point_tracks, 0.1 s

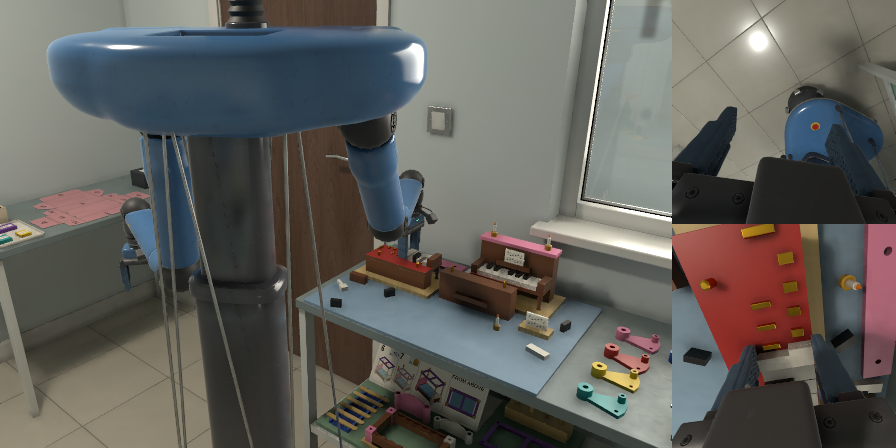R 226 83 1791, 1 93 37, 63 -29 72, 55. L -539 172 1644, 1 93 37, 99 -6 12, 94. Base. Camera 1563, -1 -93 -37
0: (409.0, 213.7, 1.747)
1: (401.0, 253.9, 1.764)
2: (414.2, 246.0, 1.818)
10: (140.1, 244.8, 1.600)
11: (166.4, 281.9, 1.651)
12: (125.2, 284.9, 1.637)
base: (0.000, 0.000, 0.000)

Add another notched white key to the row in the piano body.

0: (409.1, 214.8, 1.748)
1: (401.7, 254.5, 1.767)
2: (413.6, 247.5, 1.816)
10: (140.3, 244.7, 1.601)
11: (166.5, 281.8, 1.651)
12: (125.4, 284.7, 1.638)
